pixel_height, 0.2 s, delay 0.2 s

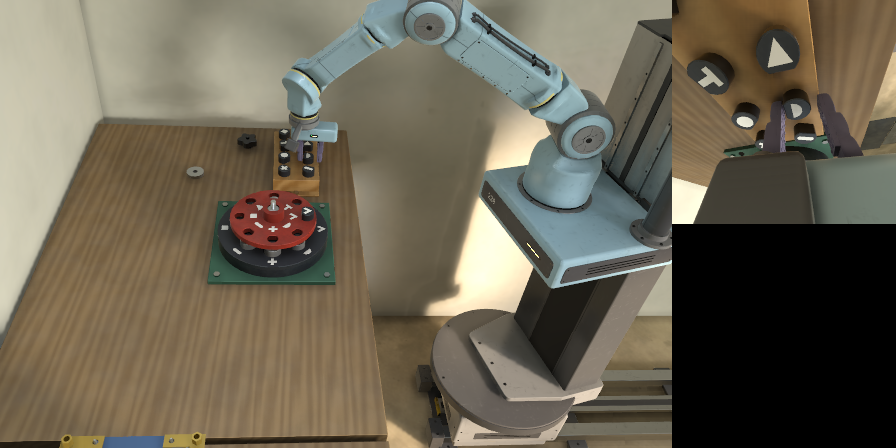R -21 827 1207, 0 100 0, 100 0 -3, 34. Camera 880, 5 65 76, 100 -7 0

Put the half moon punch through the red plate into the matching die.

R302155052500500500466
